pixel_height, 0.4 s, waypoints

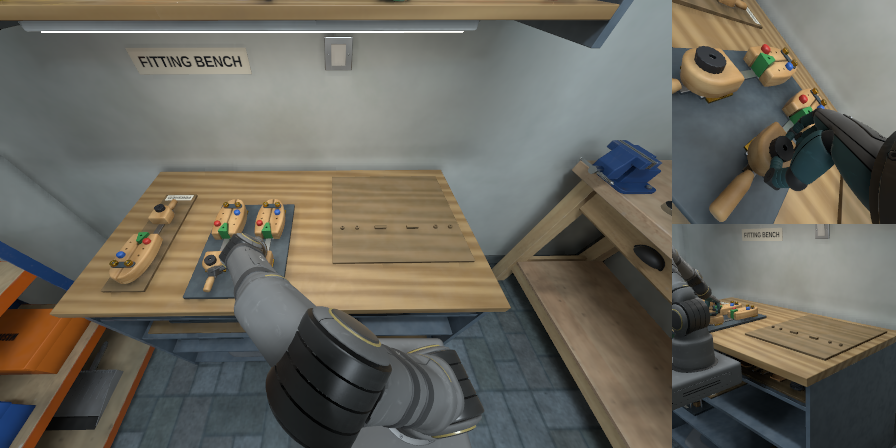R -215 570 352, 0 100 -1, -17 1 99, 14, tips 15 20 91, 14 57 91, 5 37 53. Base. Head 0 49. Camera 624, 0 76 65, 100 0 0

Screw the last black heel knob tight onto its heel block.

R259260056501602499486t500506497i501492497m500500500 B500500500 E498499
